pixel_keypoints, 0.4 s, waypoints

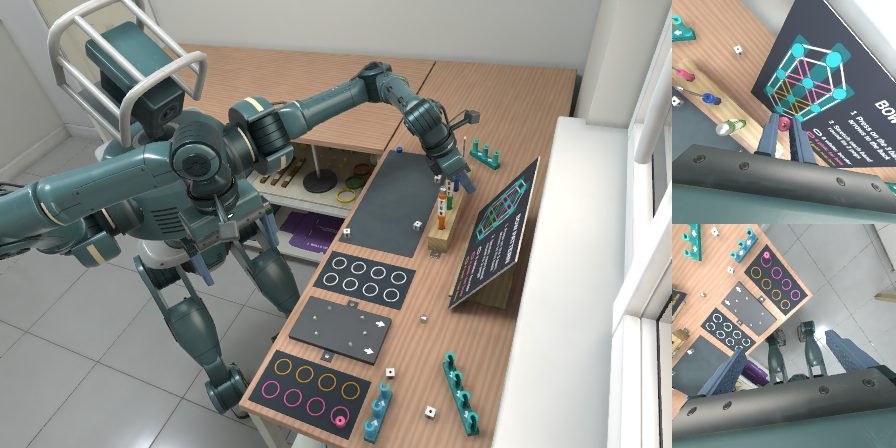R -152 53 753, 13 71 69, -80 49 -35, 110. L 294 -88 1047, 59 58 56, 11 62 -77, 16. Base. Camera 1638, -13 -71 -69

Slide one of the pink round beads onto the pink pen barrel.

R382465500439518500369580500 L610312601634376585633370572 B500500500
